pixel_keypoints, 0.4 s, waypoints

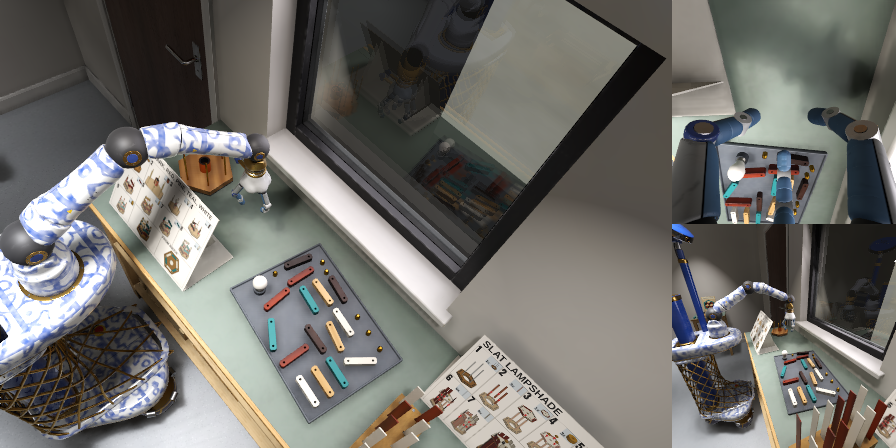R -254 -75 1519, -15 53 84, 97 -9 23, 62, tips 0 -39 147, 34 20 147, -34 20 147. Base. Camera 1423, 15 -53 -83

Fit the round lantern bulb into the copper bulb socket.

R433477473423519469441499480i500501500m500500500 B500500500
